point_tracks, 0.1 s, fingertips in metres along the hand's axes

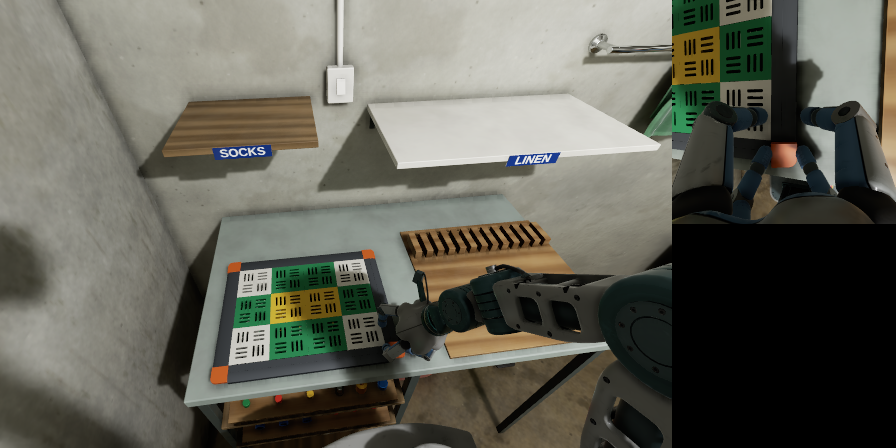R 141 260 732, -29 48 83, 71 69 -15, 58, tips 0 -41 157, 41 0 157, 0 36 159, -35 0 158. Base. Camera 1541, 0 -74 -67
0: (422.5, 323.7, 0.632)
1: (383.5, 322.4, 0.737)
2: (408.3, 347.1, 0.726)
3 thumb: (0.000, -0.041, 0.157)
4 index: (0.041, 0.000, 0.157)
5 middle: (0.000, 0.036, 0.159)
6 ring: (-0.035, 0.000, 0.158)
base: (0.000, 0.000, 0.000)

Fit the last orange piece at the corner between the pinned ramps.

0: (422.7, 323.7, 0.632)
1: (386.0, 324.7, 0.736)
2: (406.2, 344.8, 0.727)
5 middle: (0.000, 0.029, 0.157)
6 ring: (-0.029, 0.000, 0.156)
